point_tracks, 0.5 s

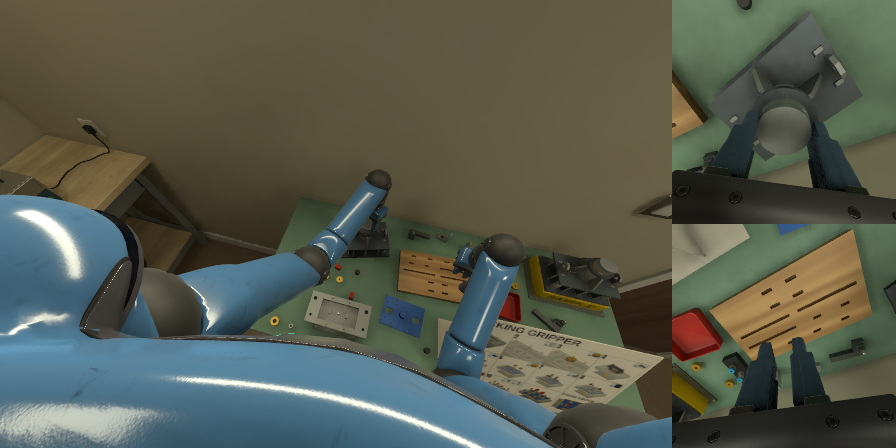R 380 143 724, 7 39 92, -87 -42 25, 18. L 120 -2 888, -2 54 84, -67 -63 39, 50. Base. Camera 902, 0 -53 -85
0: (479.5, 260.8, 0.614)
1: (466.8, 273.3, 0.720)
2: (454.2, 267.4, 0.729)
10: (372.2, 202.8, 0.787)
11: (360.7, 216.7, 0.901)
12: (374.2, 228.6, 0.874)
base: (0.000, 0.000, 0.000)

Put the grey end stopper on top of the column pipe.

0: (479.6, 260.8, 0.614)
1: (466.9, 273.3, 0.719)
2: (454.2, 267.5, 0.729)
10: (372.2, 202.9, 0.787)
11: (359.5, 215.8, 0.904)
12: (375.5, 229.9, 0.872)
